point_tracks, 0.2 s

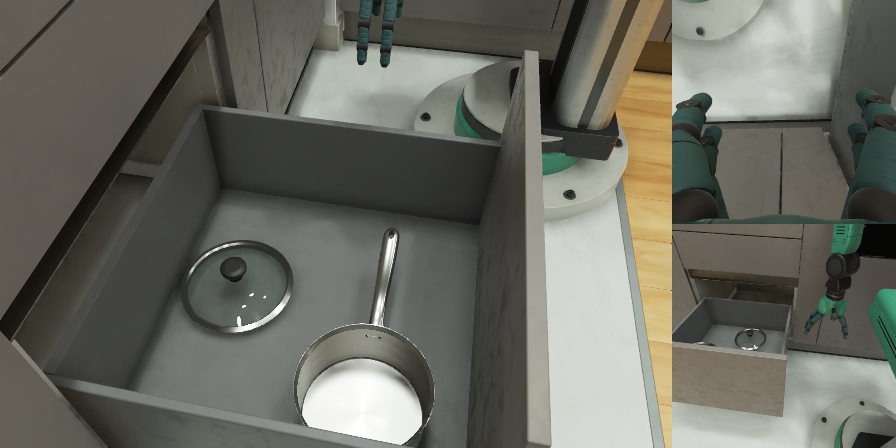R 73 -316 954, 1 65 76, -20 75 -63, 126, tips 18 -74 147, 18 74 147, -18 74 147, -18 -74 147. Camera 777, -1 -65 -76
0: (383.5, -41.6, 0.863)
1: (386.1, 8.4, 1.001)
2: (372.5, 56.1, 0.908)
3: (0.018, -0.074, 0.147)
4: (0.018, 0.074, 0.147)
5: (-0.018, 0.074, 0.147)
6: (-0.018, -0.074, 0.147)

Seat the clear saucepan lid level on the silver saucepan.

3: (0.018, -0.073, 0.147)
4: (0.018, 0.073, 0.147)
5: (-0.018, 0.073, 0.147)
6: (-0.018, -0.073, 0.147)
